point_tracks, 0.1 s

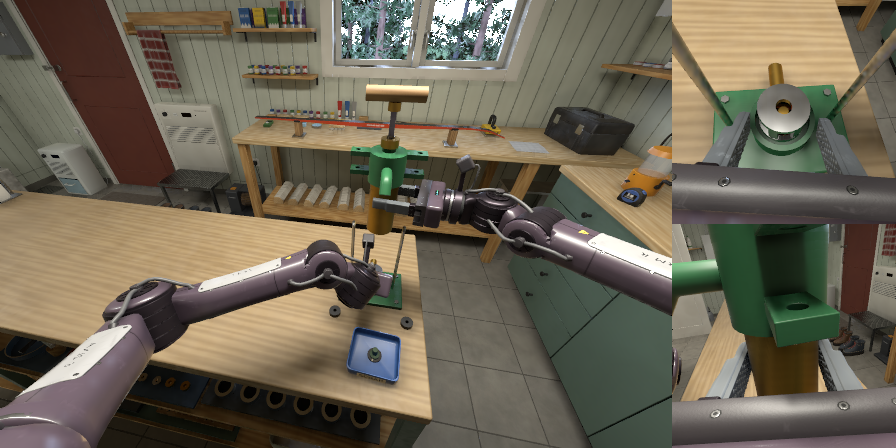R 100 -61 546, -93 -18 33, 37 -56 74, 58. L 92 137 665, 26 12 96, 94 21 -28, 62. Base. Camera 588, 0 -80 -61
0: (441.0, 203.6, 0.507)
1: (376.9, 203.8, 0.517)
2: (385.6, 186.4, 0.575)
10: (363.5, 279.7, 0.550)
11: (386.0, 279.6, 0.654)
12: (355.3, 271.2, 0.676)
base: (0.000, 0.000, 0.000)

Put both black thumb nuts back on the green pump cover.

0: (437.9, 212.3, 0.517)
1: (375.8, 210.1, 0.530)
2: (383.4, 194.3, 0.579)
10: (356.3, 293.8, 0.510)
11: (390.7, 290.8, 0.605)
12: (347.7, 276.2, 0.642)
